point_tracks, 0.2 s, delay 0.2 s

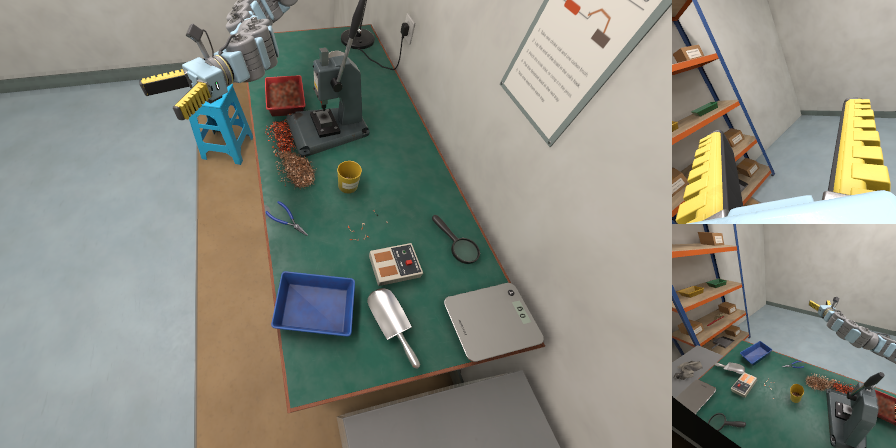R -353 -244 619, -65 62 -45, -76 -54 36, 92. Base. Camera 844, 3 -52 -85
0: (208.1, 76.1, 0.673)
1: (174.3, 112.0, 0.599)
2: (142.9, 89.5, 0.639)
base: (0.000, 0.000, 0.000)

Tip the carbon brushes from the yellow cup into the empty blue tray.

0: (225.9, 84.7, 0.721)
1: (219.3, 115.4, 0.636)
2: (171.7, 103.1, 0.652)
